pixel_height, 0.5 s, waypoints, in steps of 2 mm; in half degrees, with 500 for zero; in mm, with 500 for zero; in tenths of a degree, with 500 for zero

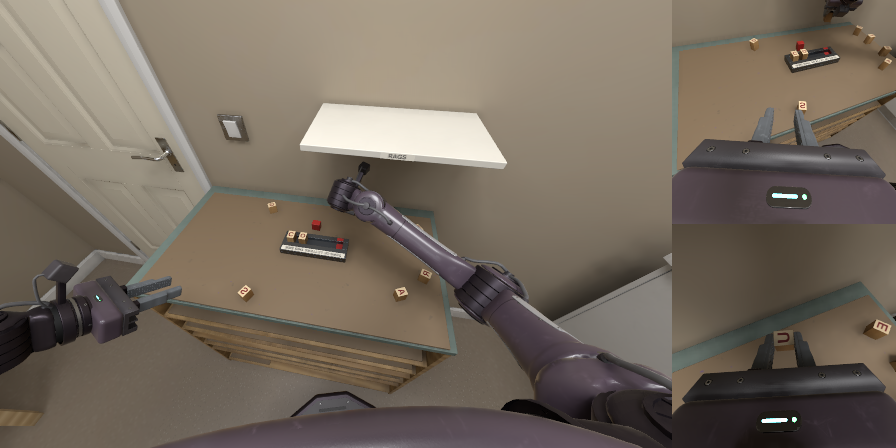R 91 496 554, 35 68 64, 88 0 -48, 27. L -346 433 218, 46 58 67, 82 0 -57, 29. Base. Camera 1480, 0 74 68, 100 0 0

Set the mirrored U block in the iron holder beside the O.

R348207492499433500495 L168286523 B500500500
